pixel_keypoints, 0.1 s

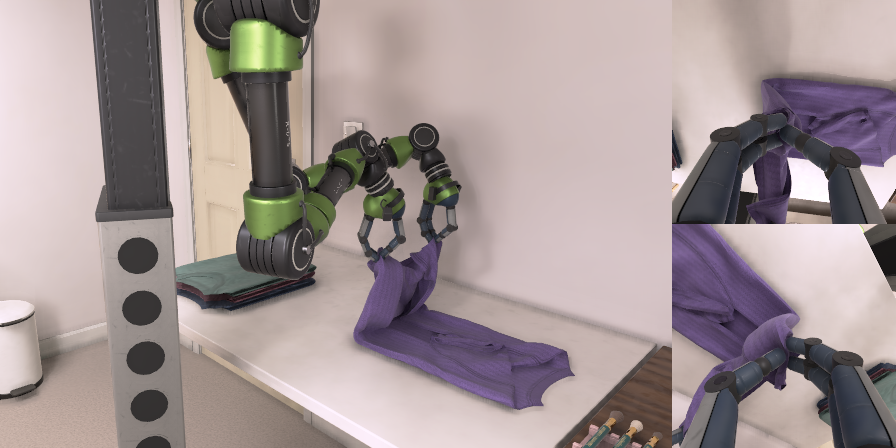R 96 67 1247, -6 95 29, -99 -3 -11, 0, tips 0 -7 141, 12 10 144, -12 9 144. L 243 35 1378, -6 95 29, 70 25 -67, 0, tips 0 4 140, 12 -6 144, -12 -6 144. Base. Camera 590, 1 -97 -25

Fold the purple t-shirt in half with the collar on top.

R546465500546544500537544500t500517491i500485493m500485493 L603448500600521500594518500t500484491i500515493m500515492 B516467500
